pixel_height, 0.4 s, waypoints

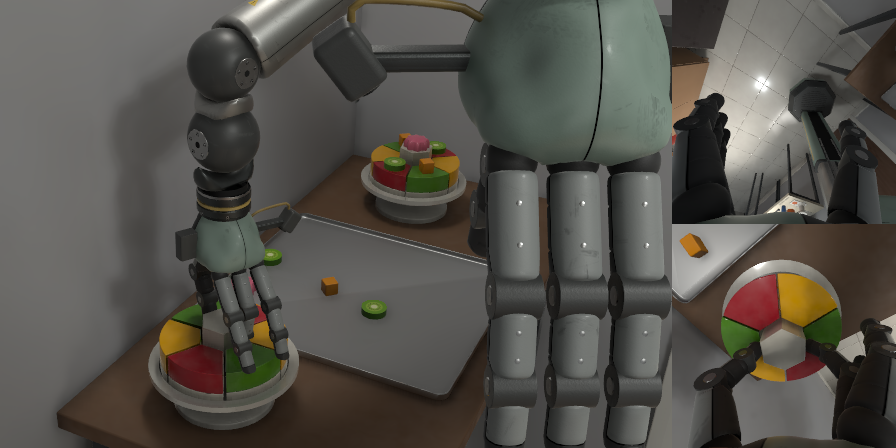R -104 628 914, -1 100 -2, 60 -1 -80, 46, tips 0 -33 145, 23 88 139, 0 31 146, -23 90 139. L 92 226 346, 0 100 0, -6 0 100, 126, tips 0 76 145, 23 -74 147, 0 -74 147, -23 -74 147. Base. Camera 741, 2 47 88, 100 -4 0

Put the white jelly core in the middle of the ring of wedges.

R223308129500500500515t500493500i500511493m500508500r500509493 L521309515500500500500 B500500500
